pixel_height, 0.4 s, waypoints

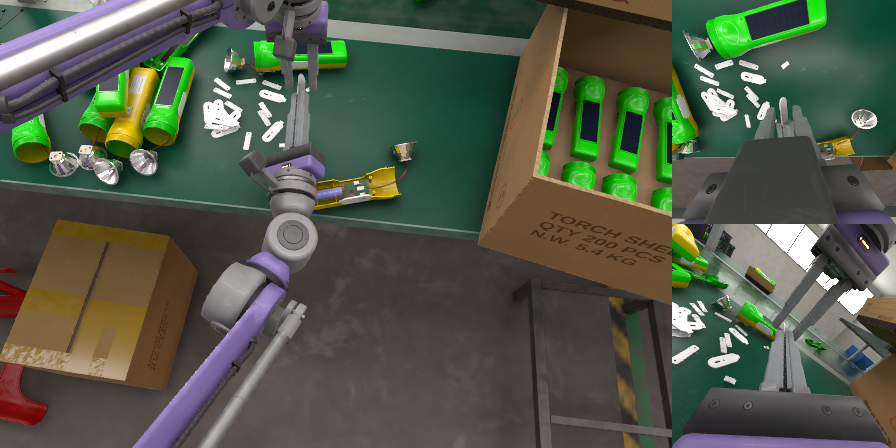R -44 597 471, 3 -1 100, 84 -54 -3, 1. L -42 586 499, 0 100 0, 100 0 -3, 25. Camera 677, 2 91 40, 100 -2 0

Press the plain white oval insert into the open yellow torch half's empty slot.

R299100080502500565499 L300081091500500500491
